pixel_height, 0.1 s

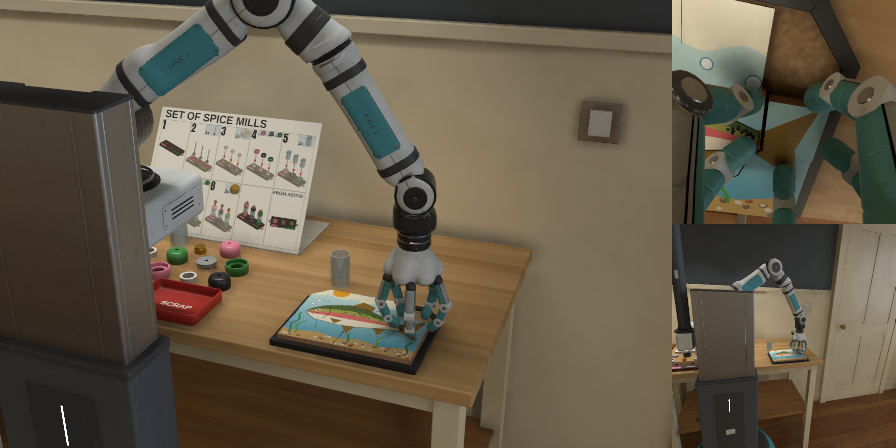R 135 745 1286, 1 100 0, 44 -1 -90, 57, tips 0 -35 146, 35 -12 147, 22 30 147, -22 30 146, -28 -9 146. Base. Camera 781, 0 40 92, 100 1 0

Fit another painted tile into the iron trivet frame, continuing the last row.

R411317039500500500501t500499500i502499499m500501500r499502500l498500500 B500500500
